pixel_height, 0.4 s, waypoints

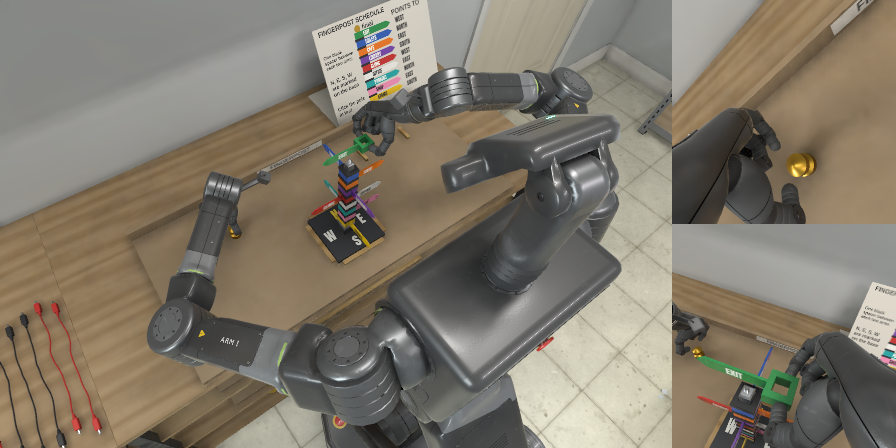R 67 690 633, -36 89 -27, -56 2 83, 16, tips 17 25 107, 17 67 108, 6 45 62, -10 42 56, -22 42 51. L -261 937 585, 7 97 -22, 55 -22 -80, 25, tips 17 -19 107, 16 -75 107, 6 -44 74, -10 -41 66, -22 -39 59. Base. Camera 1004, 1 85 53, 100 -1 0

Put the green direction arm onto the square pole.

R361147312501500501485t501512495i502488494m500499501r500500500l501499501 L230224067500500500501t500500500i500500500m500500500r500500500l500500500 B500500500
